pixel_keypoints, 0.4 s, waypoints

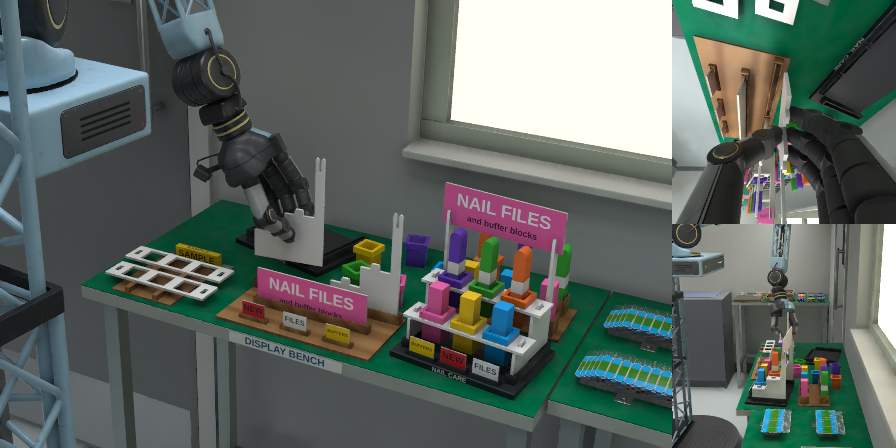R -79 4 1714, 45 84 31, 27 -46 84, 0, tips 0 -12 175, 30 10 178, 0 10 178, -30 10 178. Camera 1605, 2 -91 -41

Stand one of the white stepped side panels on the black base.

R410344532444430546442423545t500526485i500486494m500487494r500487494
